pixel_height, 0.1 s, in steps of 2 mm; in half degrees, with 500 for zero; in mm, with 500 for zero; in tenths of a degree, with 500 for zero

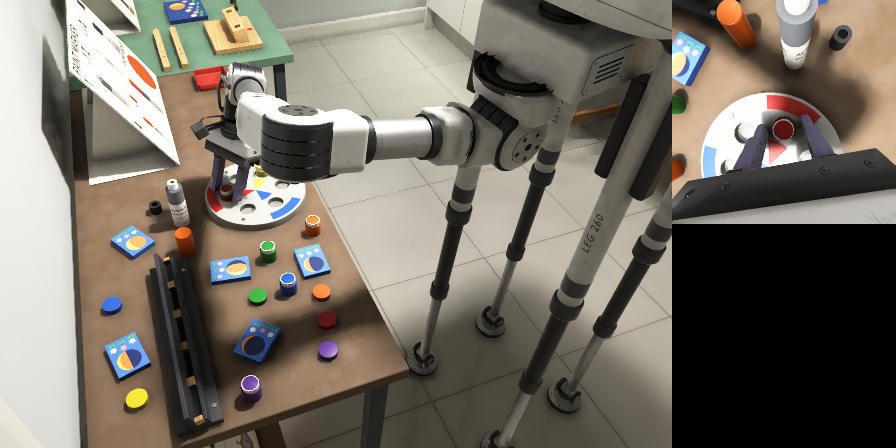R -218 739 859, -22 93 -30, -81 -1 58, 48. Base. Camera 1534, 0 70 72, 100 -1 0

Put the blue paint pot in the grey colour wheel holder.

R226187400 B500500500
